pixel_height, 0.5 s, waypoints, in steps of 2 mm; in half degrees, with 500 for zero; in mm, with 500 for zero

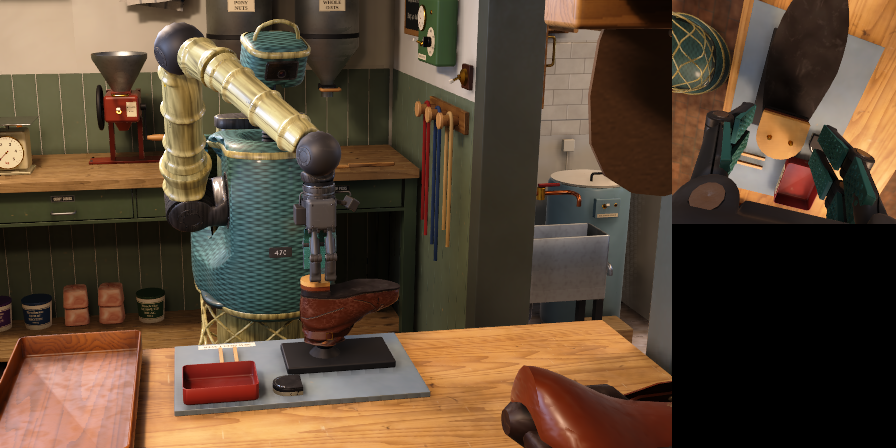R -33 558 1706, 0 100 0, 18 0 -98, 72. Camera 1629, 0 26 96, 100 0 0

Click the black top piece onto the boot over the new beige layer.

R299273544500500500500
